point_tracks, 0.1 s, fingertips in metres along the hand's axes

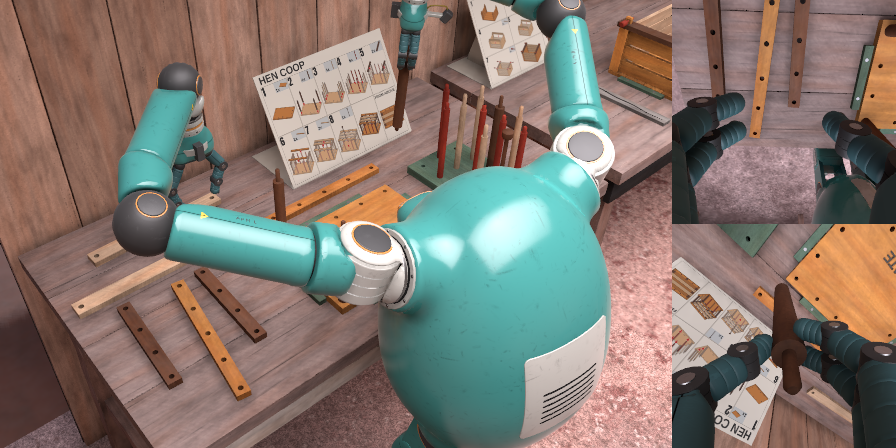R 156 -365 1628, -6 71 71, -9 70 -71, 13, tips 0 -15 145, 12 15 146, -12 16 147. L -260 -56 1374, 0 76 66, 79 -40 47, 56, tips 0 37 146, 12 -36 147, -12 -36 147. Base. Camera 1179, -1 -76 -65
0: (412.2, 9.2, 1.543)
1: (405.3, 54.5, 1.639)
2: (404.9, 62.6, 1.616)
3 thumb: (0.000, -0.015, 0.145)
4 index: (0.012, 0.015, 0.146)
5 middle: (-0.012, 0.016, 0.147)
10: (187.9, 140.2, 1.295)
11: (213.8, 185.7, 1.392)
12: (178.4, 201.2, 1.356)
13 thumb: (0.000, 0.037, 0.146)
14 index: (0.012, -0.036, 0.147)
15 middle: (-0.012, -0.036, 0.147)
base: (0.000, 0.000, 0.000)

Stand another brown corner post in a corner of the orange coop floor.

0: (401.1, 31.1, 1.578)
1: (395.9, 77.4, 1.666)
2: (395.7, 82.1, 1.651)
3 thumb: (0.000, 0.000, 0.138)
4 index: (0.012, 0.004, 0.142)
5 middle: (-0.012, 0.004, 0.142)
10: (188.0, 140.3, 1.296)
11: (213.8, 185.8, 1.392)
12: (178.6, 201.3, 1.357)
